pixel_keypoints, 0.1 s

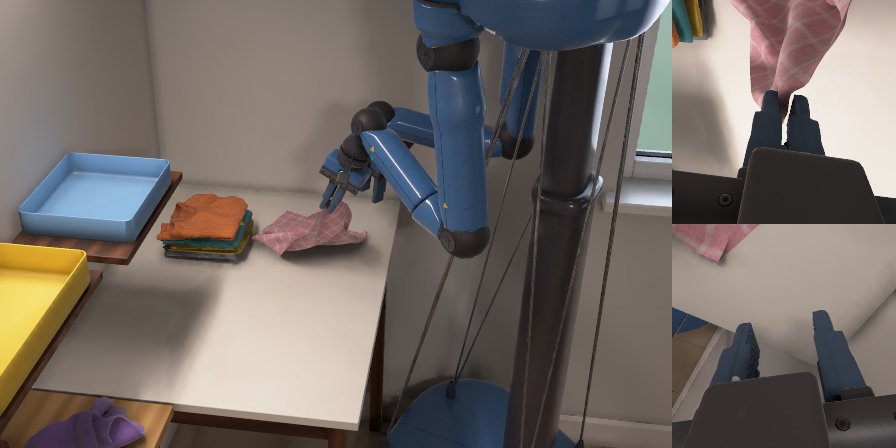R 88 -81 2358, -6 76 65, -58 -55 60, 44. L -16 -43 2104, -38 73 58, 84 53 -12, 9. Base. Camera 1232, 0 -86 -51

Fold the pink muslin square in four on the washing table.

R538392500 L509385497487447499479437498 B500500500
